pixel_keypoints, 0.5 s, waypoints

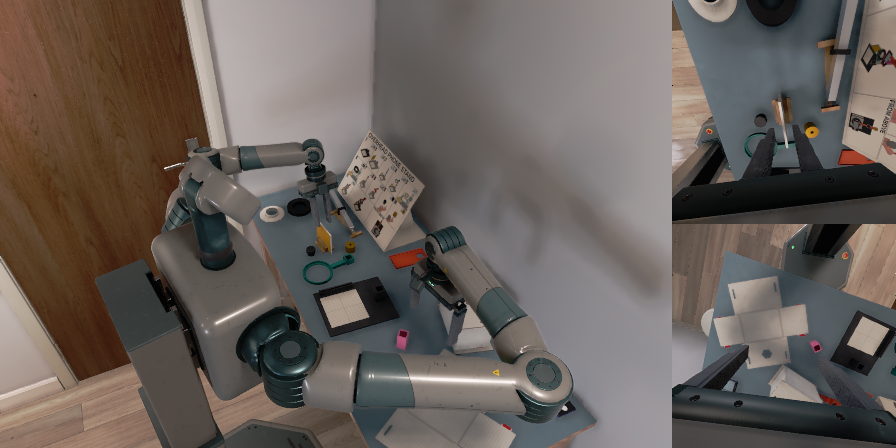R 239 239 1300, 2 75 66, -55 -54 63, 128. L -45 -11 1823, 12 85 51, 88 -33 35, 32. Base. Camera 1317, -2 -75 -66

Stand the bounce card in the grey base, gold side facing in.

R600594500 L482462515493502515480509515 B500500500
